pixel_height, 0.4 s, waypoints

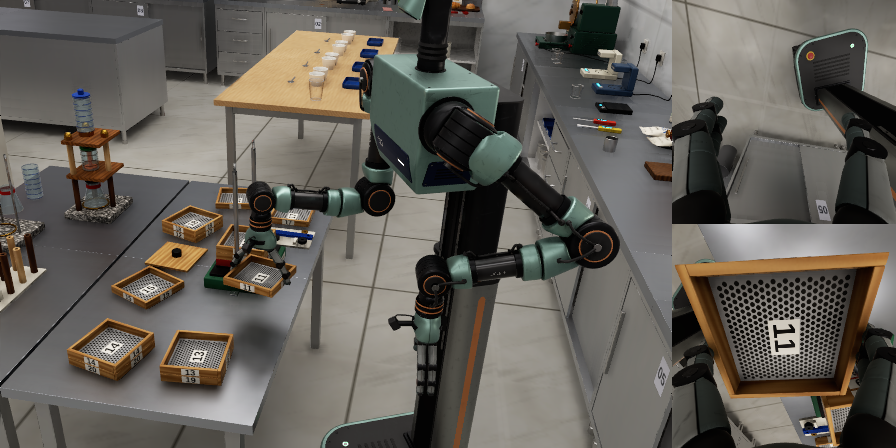R -167 947 1537, -1 100 0, -92 0 38, 126, tips 0 -82 141, 12 82 141, -12 83 141. L 232 923 1135, 0 100 0, 0 0 100, 126, tips 0 75 145, 12 -74 147, -12 -74 147. Base. Camera 1085, 2 45 89, 100 -4 0

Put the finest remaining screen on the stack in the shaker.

R282254160501485500500t500530509i500477508m500474509 L421365162 B500500500
